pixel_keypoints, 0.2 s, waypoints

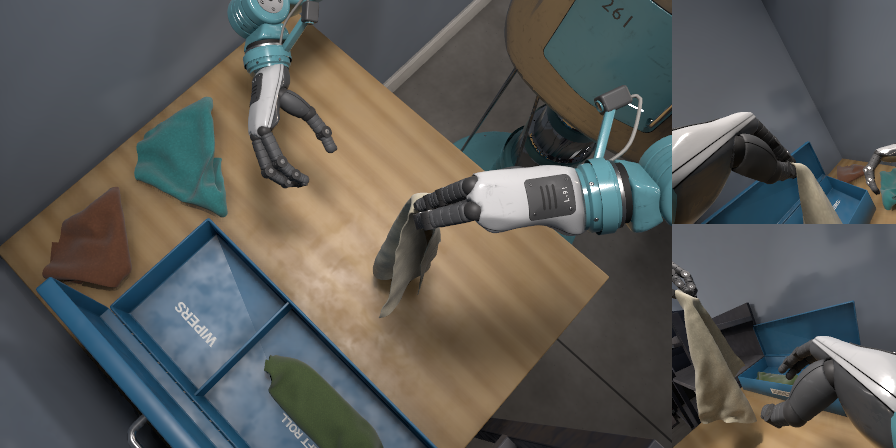R -31 -86 771, 66 70 28, -58 71 -40, 52, tips 15 13 124, 21 80 125, 4 80 125. L 90 -17 550, -63 11 77, 76 -12 64, 0, tips 14 -36 126, 18 -48 125, 4 -48 126. Base. Camera 1773, 1 -29 -96

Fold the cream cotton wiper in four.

R415304500492377502460432499t500500500i500500500m500500500 L701449502599473504583477499t503477492i501513495m501505497 B500500500
